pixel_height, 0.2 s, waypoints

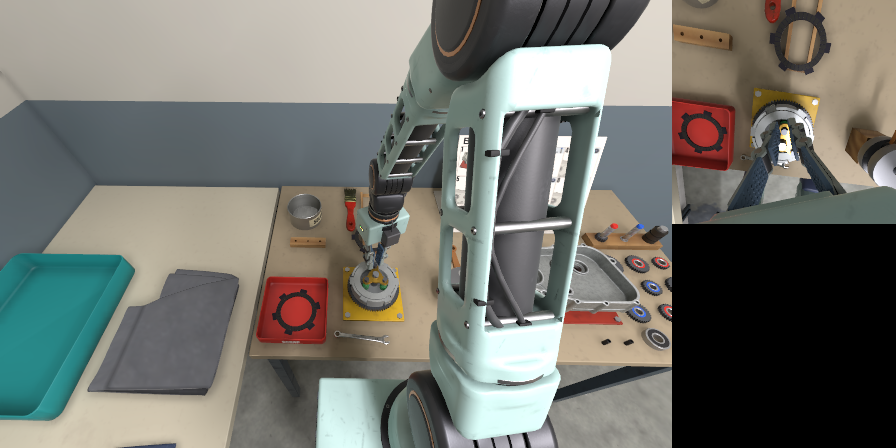R 98 631 400, 0 100 0, 92 0 39, 16. Base. Camera 752, 0 77 63, 100 0 0

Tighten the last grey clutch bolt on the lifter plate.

R372260122500428501500 B500499500
